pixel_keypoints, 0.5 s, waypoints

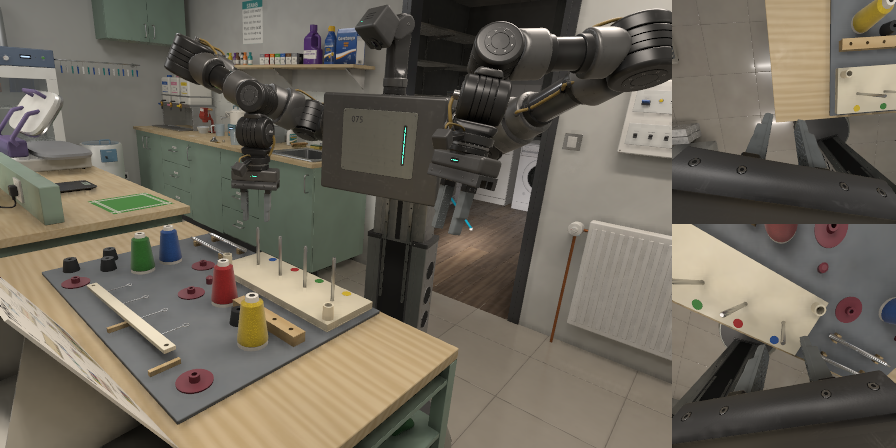R -202 -20 1077, -4 96 29, -100 -6 3, 42. L 188 1 722, -22 96 19, -50 -28 82, 30. Base. Camera 476, 4 -95 -30

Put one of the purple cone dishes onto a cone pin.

R360468447376542420351546398 L629395499 B500500500
